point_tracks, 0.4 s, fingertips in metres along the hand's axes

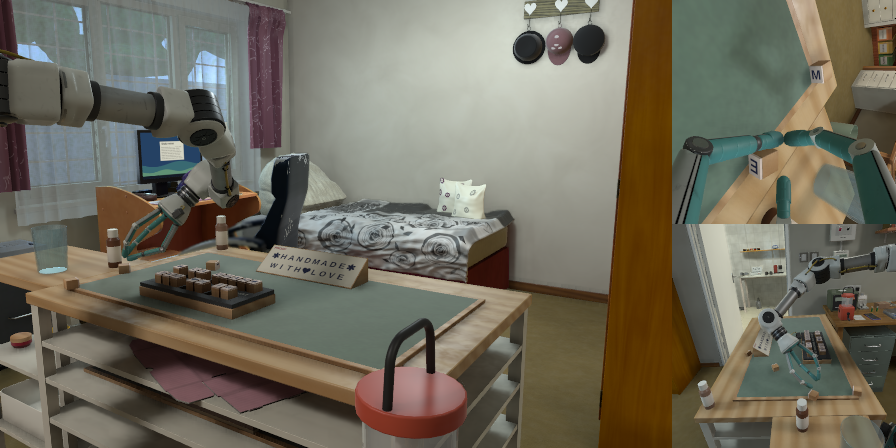R -547 82 1475, -68 72 -15, -73 -67 14, 26, tips 0 -7 199, 6 3 200, -39 22 200. Base. Camera 398, 0 -99 -17
0: (160.6, 221.5, 1.493)
1: (133.5, 260.0, 1.472)
2: (121.6, 248.2, 1.478)
3 thumb: (0.000, -0.007, 0.199)
4 index: (0.006, 0.003, 0.200)
5 middle: (-0.039, 0.022, 0.200)
base: (0.000, 0.000, 0.000)

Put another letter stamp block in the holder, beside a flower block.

0: (160.3, 223.6, 1.502)
1: (133.2, 261.8, 1.482)
2: (121.6, 250.2, 1.488)
3 thumb: (0.000, -0.006, 0.200)
4 index: (0.005, 0.002, 0.200)
5 middle: (-0.039, 0.022, 0.199)
